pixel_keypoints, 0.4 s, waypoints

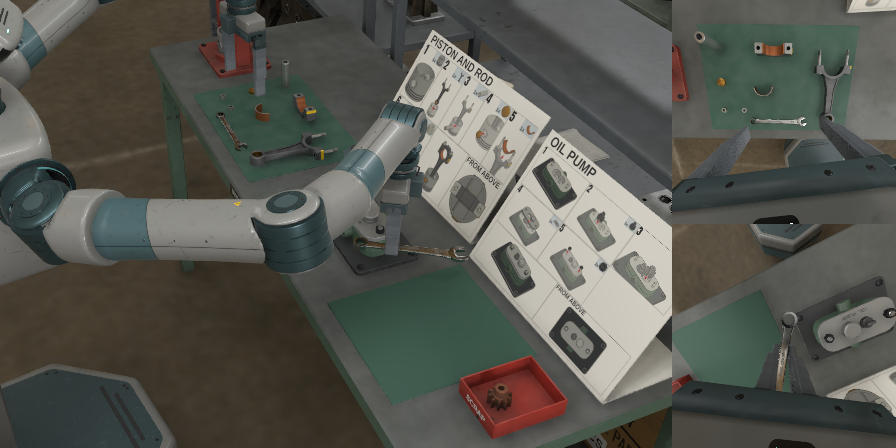R 105 37 1678, -3 79 61, 14 -61 78, 17. L -209 -336 2064, -2 79 61, 55 52 -65, 128. Base. Camera 1958, 2 -79 -61

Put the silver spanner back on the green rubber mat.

R585541446582625452578614444 L406208500 B500500500
